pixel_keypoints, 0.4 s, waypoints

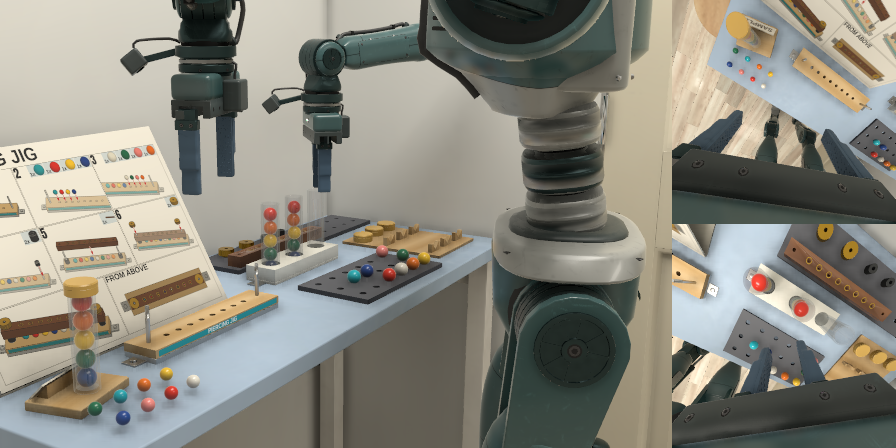R -24 -70 1490, -1 97 23, -20 -22 95, 35. L -150 -58 1043, 0 97 23, 20 -22 95, 110. Base. Camera 431, 0 -97 -23

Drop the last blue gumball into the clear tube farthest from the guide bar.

R532430485535540485527529486 L371273500 B500500500
